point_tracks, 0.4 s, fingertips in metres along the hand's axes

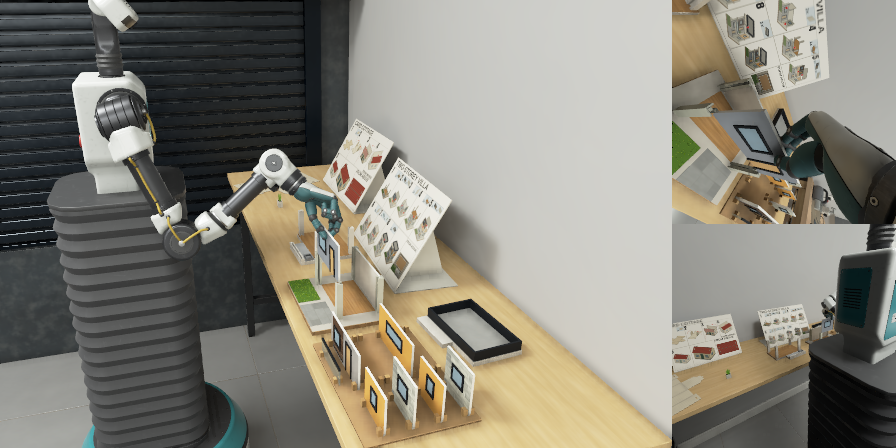R -21 25 1459, 22 96 -19, 92 -14 37, 0, tips 15 38 125, 23 54 125, 5 52 125, -10 43 56, -22 42 51. Base. Camera 788, 0 -92 -38
0: (316.6, 188.3, 1.481)
1: (323.1, 233.5, 1.455)
2: (330.4, 232.3, 1.463)
3 thumb: (0.015, 0.038, 0.125)
4 index: (0.023, 0.054, 0.125)
5 middle: (0.005, 0.052, 0.125)
6 ring: (-0.010, 0.043, 0.056)
7 little: (-0.022, 0.042, 0.051)
base: (0.000, 0.000, 0.000)

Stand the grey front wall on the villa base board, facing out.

0: (316.5, 190.8, 1.483)
1: (323.0, 236.0, 1.457)
2: (330.4, 234.8, 1.465)
3 thumb: (0.016, 0.054, 0.119)
4 index: (0.021, 0.046, 0.122)
5 middle: (0.005, 0.044, 0.121)
6 ring: (-0.011, 0.042, 0.056)
